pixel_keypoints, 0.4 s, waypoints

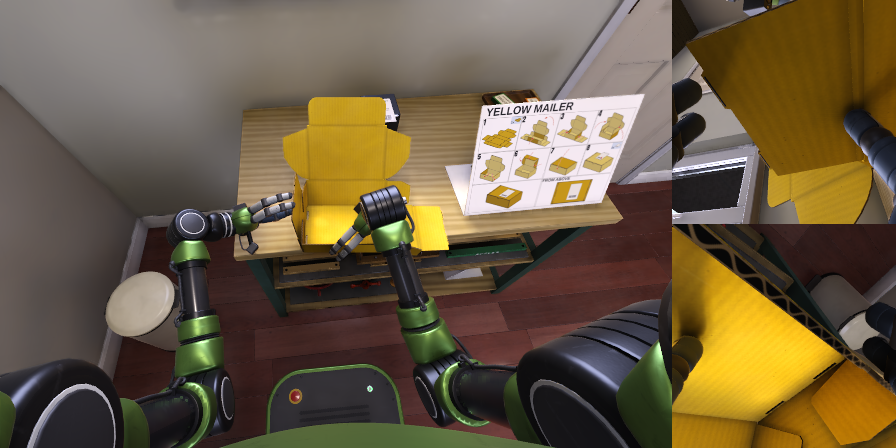R 35 44 817, -42 50 75, -55 52 -65, 102, tips 0 -61 145, 12 58 147, -12 58 147. L -113 -42 762, 95 -30 8, -3 17 99, 88, tips 0 48 147, 12 -58 147, -12 -58 147. Base. Head -5 59. Camera 760, 0 -52 -86

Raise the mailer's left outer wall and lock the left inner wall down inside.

R535490510522510504500544507t500505501i500499500m500500500 L409468557455466573456460559t500518498i500500500m500500500 B500500500
